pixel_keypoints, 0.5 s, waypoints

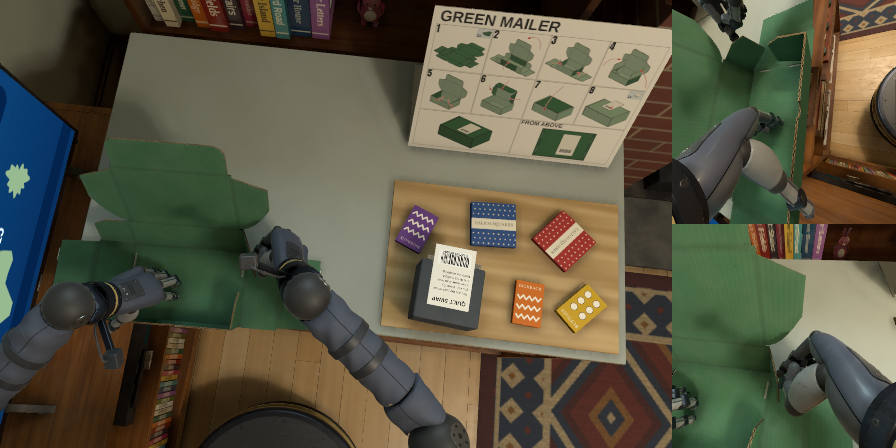R -150 59 1001, -61 23 76, 23 -87 44, 0, tips 21 44 80, 17 48 124, 6 44 75, -10 40 66, -23 39 60. L -361 160 1011, -26 37 89, -80 44 -41, 96, tips 19 27 117, 21 -104 125, 1 -112 123, -12 -107 122, -28 -103 103. Base. Camera 1214, 0 -24 -97

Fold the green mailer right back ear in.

R415538485393552503397533500t501500501i500497500m500500500r500500501l500500500 L312599516284647511341604514t497499500i500500500m502484496r500500500l500499499 B500500500
